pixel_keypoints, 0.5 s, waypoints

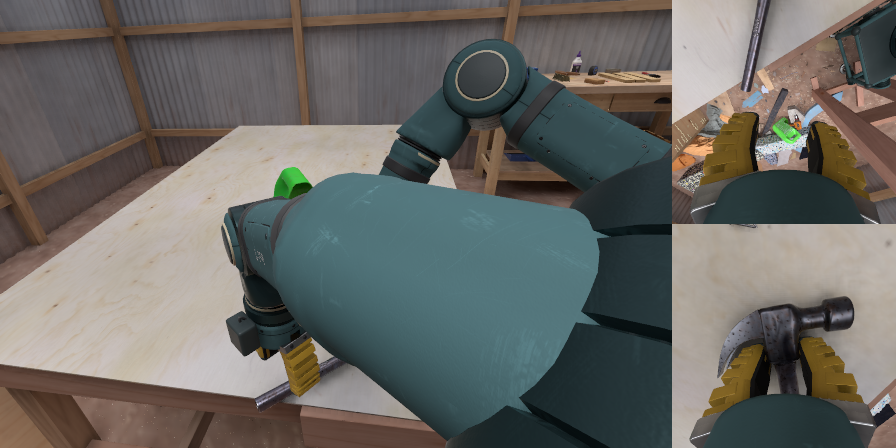R 63 233 696, 23 77 59, 53 41 -74, 30. L -66 180 462, 4 87 50, 68 34 -65, 52. Camera 575, -4 -86 -50

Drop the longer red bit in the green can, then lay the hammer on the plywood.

R519618501521660508541692493 L434618551457745544437692547
